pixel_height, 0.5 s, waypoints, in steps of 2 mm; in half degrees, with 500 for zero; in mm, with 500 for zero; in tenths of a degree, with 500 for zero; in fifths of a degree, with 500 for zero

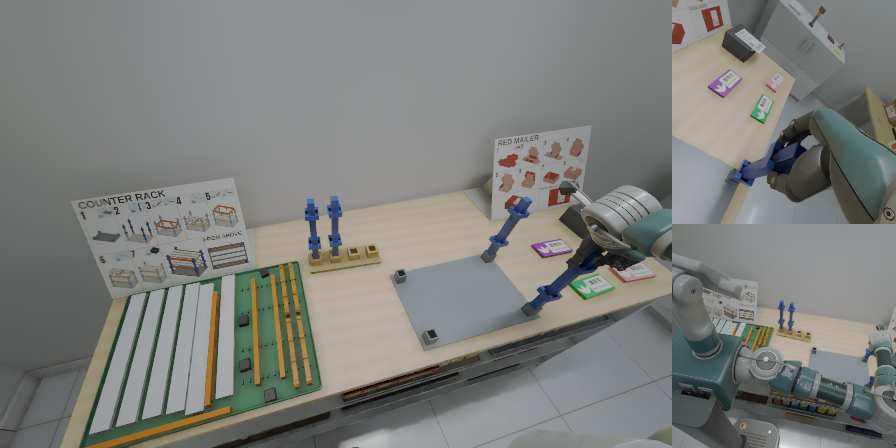R 570 502 357, 0 100 0, 97 0 23, 32, tips 16 22 124, 23 69 126, 6 69 125, -10 43 56, -22 42 51. Base. Head -15 46. Camera 1605, 0 72 69, 100 0 0

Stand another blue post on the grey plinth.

R580264547500500500485t504539484i498478493m500482493r500500500l501500500 B500500500
